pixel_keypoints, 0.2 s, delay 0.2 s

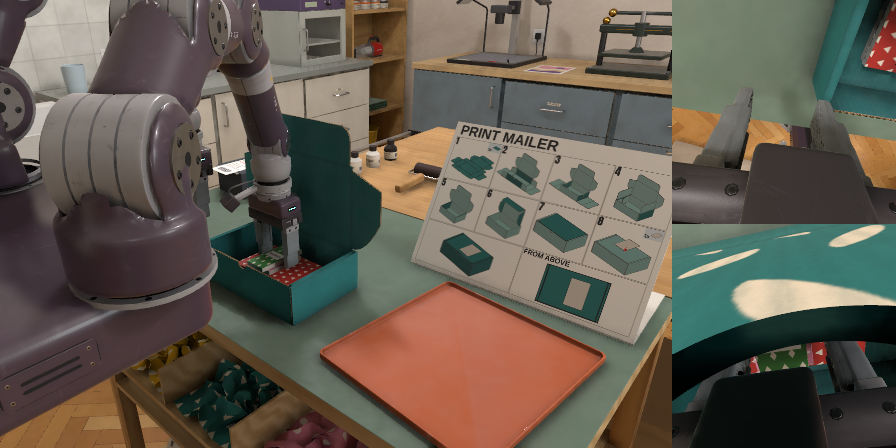R -111 58 1020, 3 91 42, 74 26 -62, 61. L -279 -31 1042, 1 92 40, 73 26 -62, 52. Base. Camera 524, -2 -91 -41

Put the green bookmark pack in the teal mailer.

R437454499429532497455550501 L349383499367478501348465497 B500500500
